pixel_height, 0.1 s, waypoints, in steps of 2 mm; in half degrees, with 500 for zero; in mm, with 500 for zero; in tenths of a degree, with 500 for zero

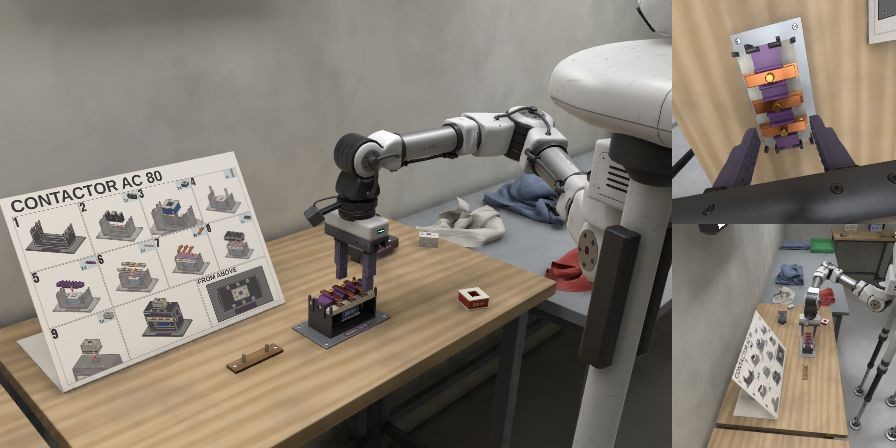R 43 522 1055, 0 100 0, -69 0 72, 54. Base. Camera 1465, 1 37 93, 100 -2 0

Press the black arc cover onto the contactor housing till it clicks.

R353269477501500500500 B500500500
